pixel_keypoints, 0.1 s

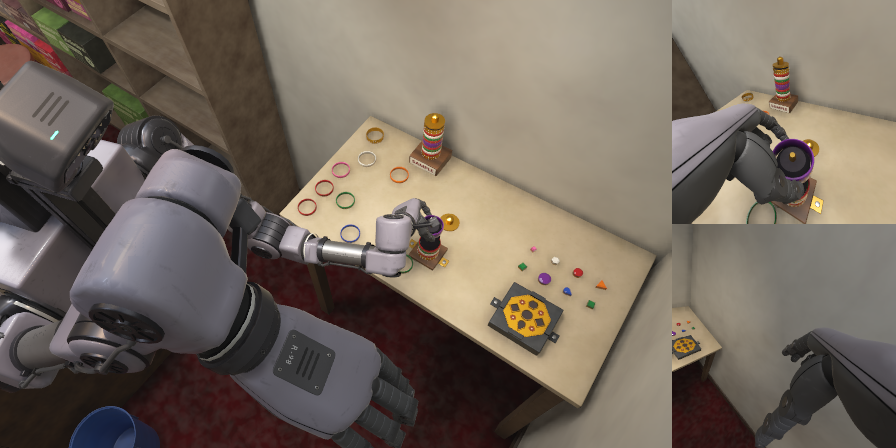R 5 147 449, 9 52 85, 94 25 -25, 96, tips 15 -12 123, 26 105 124, 5 106 125, -16 106 122, -40 102 103. L 235 4 1231, 57 41 71, 11 82 -56, 36, tips 15 -10 124, 23 -78 125, 5 -45 62, -12 -43 56, -28 -39 51. Base. Camera 1222, -9 -52 -85

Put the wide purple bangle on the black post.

L568480521592520524588499516t502488499i499511498m500500500r500500500l500500500 B500500500
